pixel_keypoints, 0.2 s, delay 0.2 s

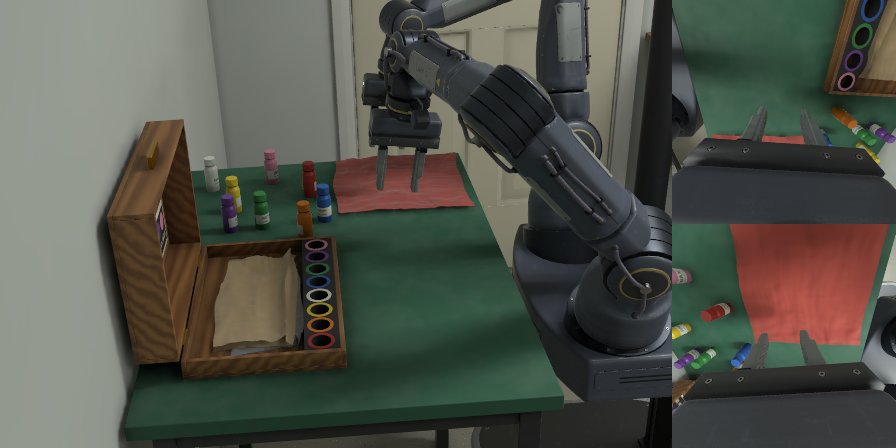R 95 -155 1645, -10 89 45, 99 7 8, 45. L 103 -69 1475, -9 89 45, -99 -6 -9, 47. Base. Camera 734, -6 -89 -46

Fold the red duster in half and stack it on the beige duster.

R557275547535364547573363546 L567326554542422553585422551 B500500500
